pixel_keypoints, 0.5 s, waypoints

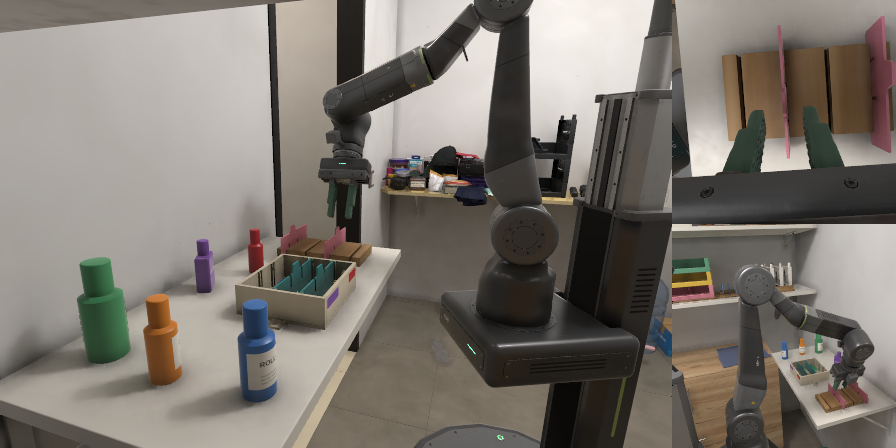R 9 -26 875, -13 98 -15, -95 -7 32, 30. Camera 284, 0 -97 -25

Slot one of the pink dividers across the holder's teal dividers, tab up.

R507432492510511492489508492
